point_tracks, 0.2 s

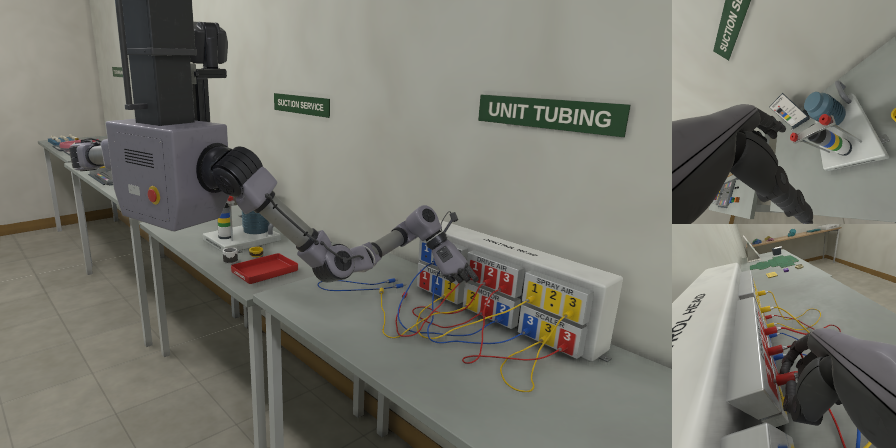R 397 158 1504, 60 65 47, 15 49 -86, 0, tips 8 43 105, 22 60 110, 5 45 63, -12 43 56, -28 41 51. L -551 -208 2048, -23 81 55, -49 39 -78, 96, tips 15 12 123, 26 -105 124, 5 -106 125, -16 -106 122, -40 -102 103. Base. Camera 730, 1 -95 -31
0: (450.2, 251.5, 1.448)
1: (469.1, 275.0, 1.513)
2: (471.7, 279.0, 1.495)
3: (0.008, 0.043, 0.105)
4: (0.022, 0.060, 0.110)
5: (0.005, 0.045, 0.063)
6: (-0.012, 0.043, 0.056)
7: (-0.028, 0.041, 0.051)
10: (199.3, 144.1, 1.982)
11: (186.4, 175.5, 2.002)
12: (206.8, 166.5, 2.093)
13: (0.015, 0.012, 0.123)
14: (0.026, -0.105, 0.124)
15: (0.005, -0.106, 0.125)
16: (-0.016, -0.106, 0.122)
17: (-0.040, -0.102, 0.103)
base: (0.000, 0.000, 0.000)

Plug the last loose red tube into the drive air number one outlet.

0: (452.4, 248.0, 1.461)
1: (472.0, 269.9, 1.527)
2: (474.6, 273.9, 1.510)
3: (0.021, 0.066, 0.087)
4: (0.020, 0.028, 0.084)
5: (0.005, 0.044, 0.063)
6: (-0.012, 0.042, 0.056)
10: (199.0, 144.2, 1.981)
11: (186.1, 175.6, 2.002)
12: (206.5, 166.6, 2.092)
